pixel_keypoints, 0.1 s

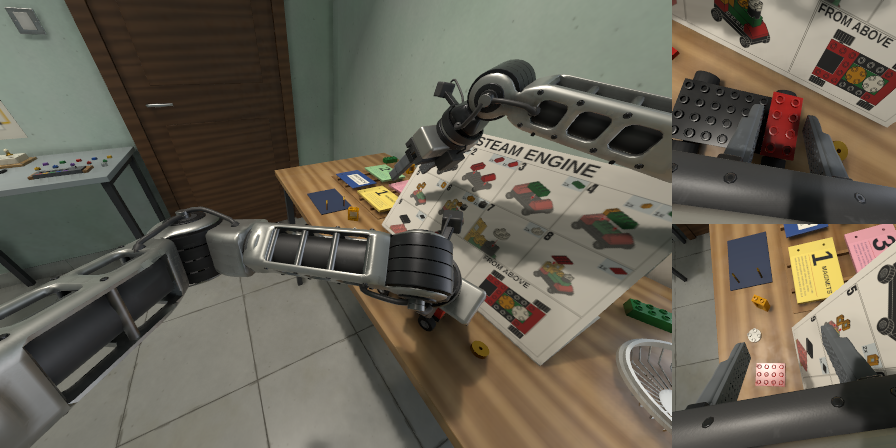R 163 -116 495, -28 30 91, 90 -25 36, 73. L 188 120 393, 50 37 78, 65 43 -62, 41. Base. Camera 1133, 0 -82 -57

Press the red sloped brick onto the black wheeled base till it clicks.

R613365500556424500589414500 L597560452626602463592569466 B500500500
